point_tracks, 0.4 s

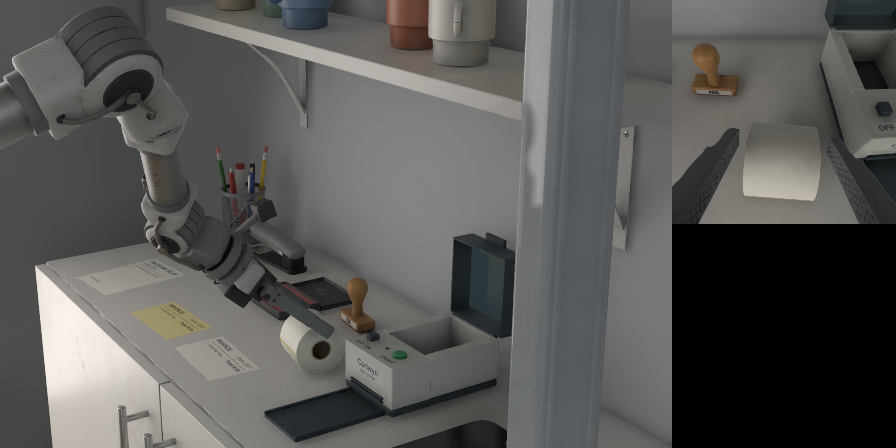R -33 127 1533, 70 53 48, 38 28 -88, 80. Camera 1532, -1 -95 -31
0: (245.7, 271.3, 1.476)
1: (297.8, 303.2, 1.577)
2: (324.3, 329.3, 1.489)

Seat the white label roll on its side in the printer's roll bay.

0: (245.8, 271.3, 1.477)
1: (300.7, 305.8, 1.568)
2: (321.4, 326.1, 1.499)
